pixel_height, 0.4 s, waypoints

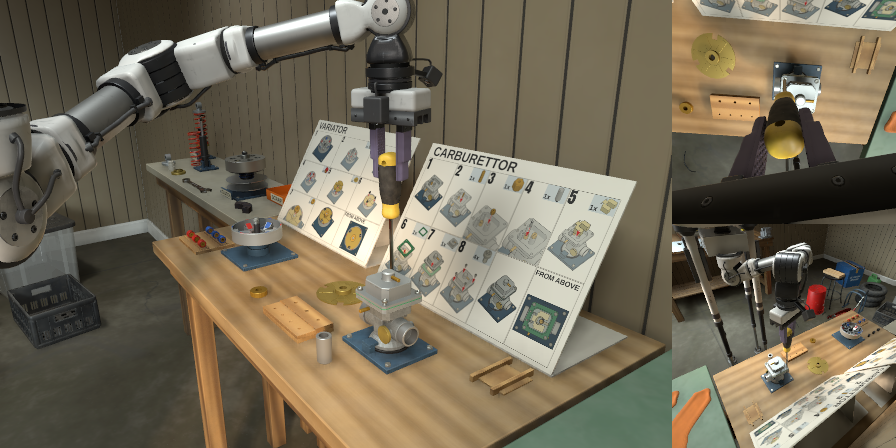R 77 184 801, 1 100 1, 77 0 -64, 31. Base. Camera 462, -1 32 95, 100 3 0

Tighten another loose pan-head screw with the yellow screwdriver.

R390170277500604501491
